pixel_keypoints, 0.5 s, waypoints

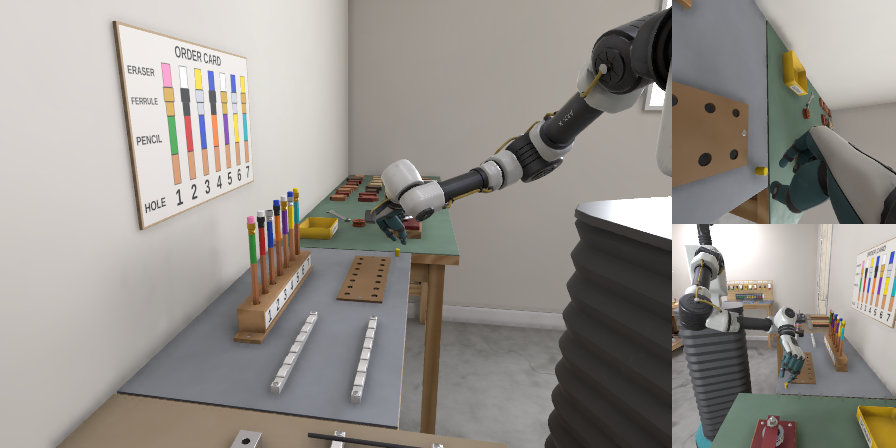R 160 37 1115, 44 74 51, -57 -21 80, 11, tips 15 29 124, 15 65 125, 7 43 74, -10 40 66, -21 39 60. Base. Camera 1254, -1 -97 -26

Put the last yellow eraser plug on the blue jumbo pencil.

R542468500563522502558519497t500500500i500500500m500499500l500500500 B500500500
